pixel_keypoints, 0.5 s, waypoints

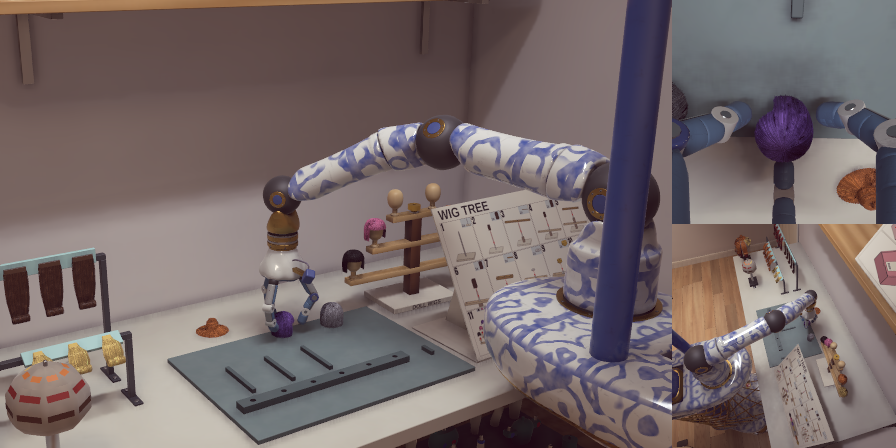R -105 186 1736, -1 96 29, -99 2 -11, 56, tips 0 -36 146, 31 18 146, -31 18 147. Base. Camera 747, 1 -95 -30

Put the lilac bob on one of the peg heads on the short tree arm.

R446553500461638499430639500t500507500i494496500m508496499 B500500500
